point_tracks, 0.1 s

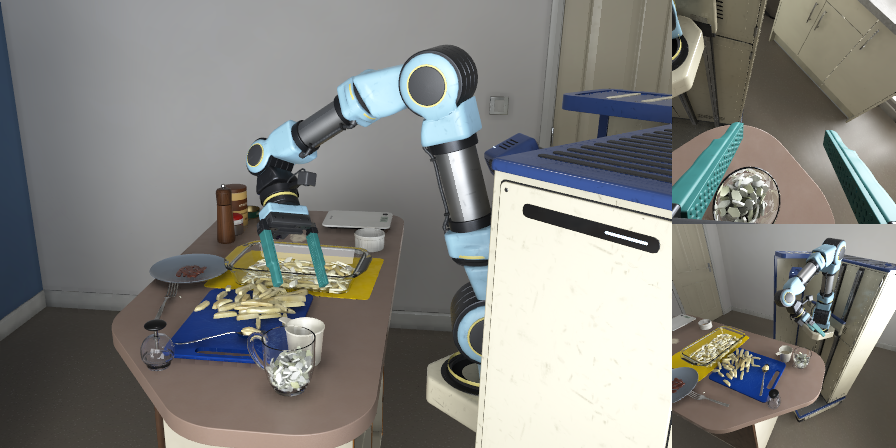R -60 93 1118, 25 86 -44, -80 -6 -59, 80. Camera 1618, 0 -95 -30
0: (283.8, 216.7, 1.170)
1: (323.6, 278.5, 1.148)
2: (273.8, 277.6, 1.089)

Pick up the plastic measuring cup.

0: (290.2, 216.9, 1.213)
1: (325.4, 276.7, 1.174)
2: (272.7, 273.5, 1.129)
